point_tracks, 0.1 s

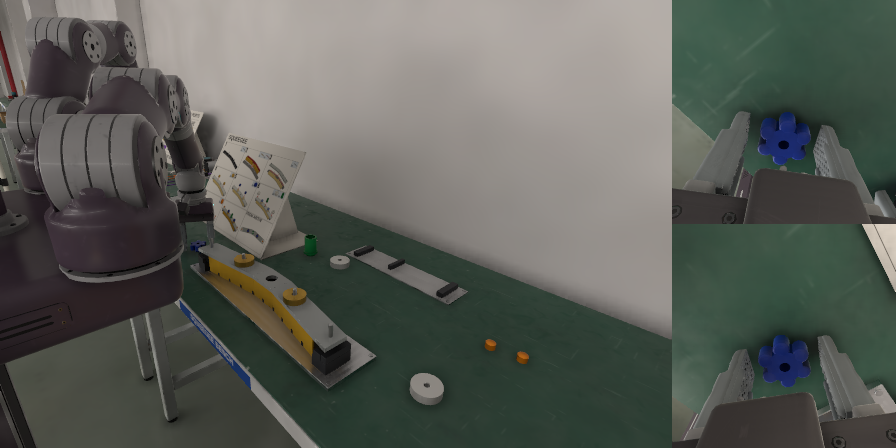R -372 55 1018, -2 93 36, 97 -7 25, 58. L -514 30 1076, -2 93 36, 100 4 -7, 58. Base. Camera 453, 2 -93 -37
0: (192.2, 200.9, 0.974)
1: (181.8, 244.5, 1.008)
2: (212.4, 242.0, 1.028)
10: (148.1, 192.9, 1.033)
11: (168.1, 234.0, 1.073)
12: (141.8, 232.7, 1.079)
base: (0.000, 0.000, 0.000)

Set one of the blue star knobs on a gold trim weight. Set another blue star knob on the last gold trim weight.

0: (192.2, 201.0, 0.974)
1: (189.7, 244.0, 1.013)
2: (204.6, 242.8, 1.022)
10: (147.9, 192.7, 1.032)
11: (161.3, 233.4, 1.075)
12: (148.4, 232.8, 1.077)
